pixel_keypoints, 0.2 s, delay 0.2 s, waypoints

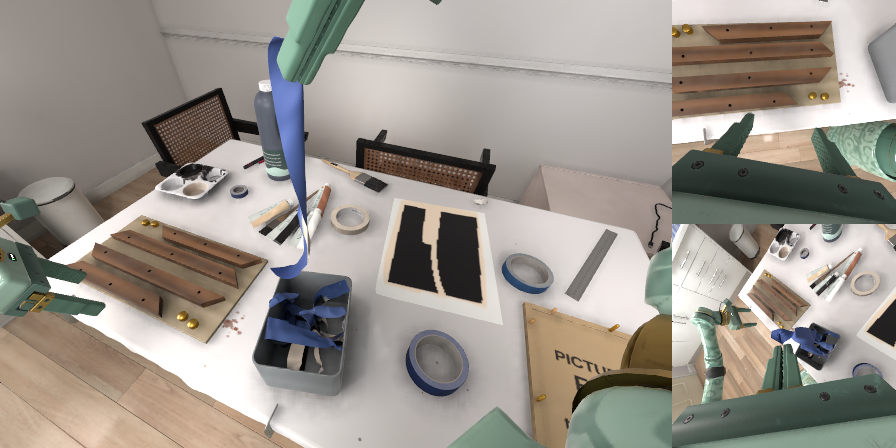R -26 -118 196, -51 41 76, 79 -13 60, 1. L -409 109 441, 27 45 85, 76 45 -47, 80. Base. Head -29 44. Camera 1272, 0 -72 -69

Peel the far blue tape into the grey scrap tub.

R586092769471303666487307644 L150564502 B500500500
